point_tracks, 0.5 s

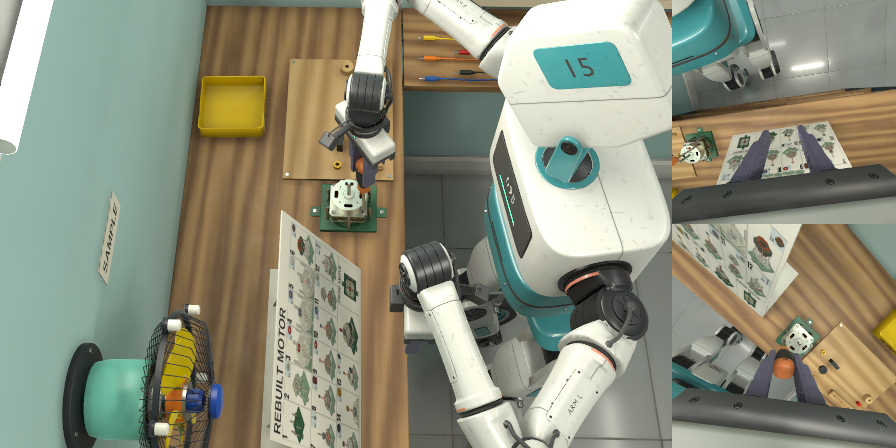R 52 -99 1581, 1 46 89, -53 -75 39, 31. L 128 179 1366, 0 46 89, -2 89 -46, 51. Base. Camera 1578, -1 -46 -89
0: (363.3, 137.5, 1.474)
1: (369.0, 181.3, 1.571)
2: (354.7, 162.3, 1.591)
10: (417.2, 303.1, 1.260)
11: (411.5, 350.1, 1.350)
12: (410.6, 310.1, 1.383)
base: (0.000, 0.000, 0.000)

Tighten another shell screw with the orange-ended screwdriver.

0: (363.4, 135.3, 1.477)
1: (355.8, 177.3, 1.576)
2: (367.6, 162.0, 1.592)
10: (417.0, 303.1, 1.260)
11: (411.4, 350.1, 1.350)
12: (410.5, 310.1, 1.382)
